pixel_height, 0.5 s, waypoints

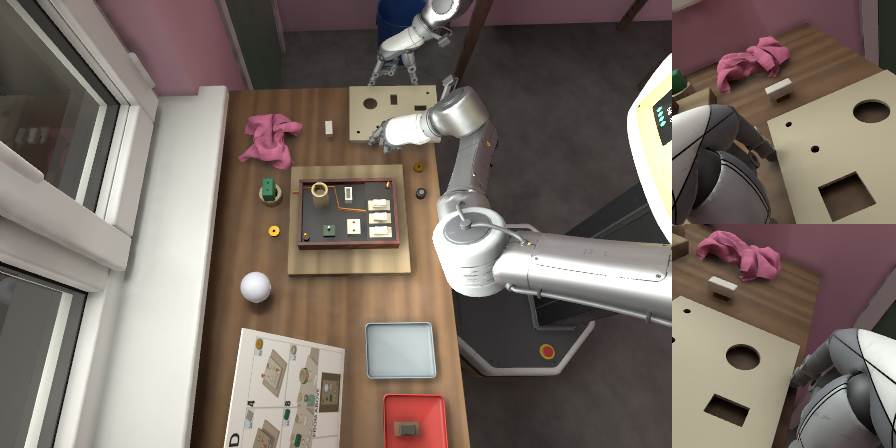R 126 851 741, 0 97 -25, -100 1 6, 74, tips 9 -11 133, 15 110 135, 7 47 80, -11 44 71. L 125 853 566, 1 97 25, 100 -2 4, 74, tips 9 11 133, 15 -112 134, 6 -47 80, -11 -43 71. Base. Camera 871, -3 93 37, 100 3 0

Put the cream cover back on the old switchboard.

R394064099500499500501t501502501i503505499m500500501r500500499 L398120098501499500499t500499501i502499500m500501500r500500500 B500500500
